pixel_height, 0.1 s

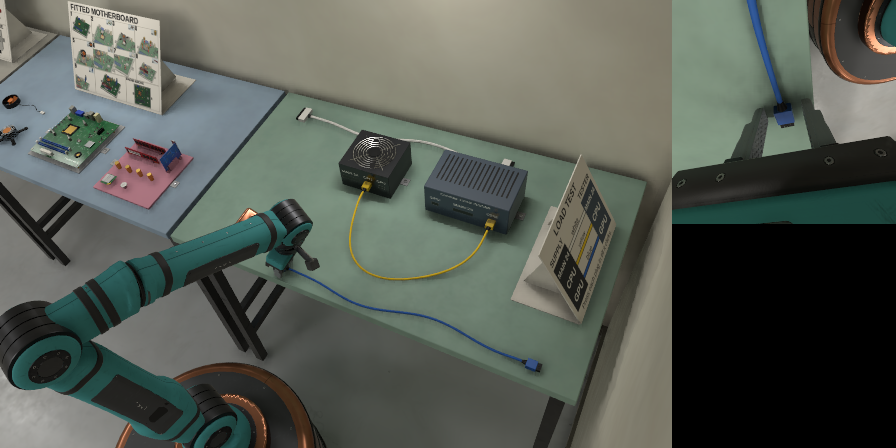R -320 1211 846, -27 95 15, -48 0 -88, 41. Base. Camera 1227, -12 78 62, 99 15 0

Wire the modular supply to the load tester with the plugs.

R283265015500500500491 B500500500
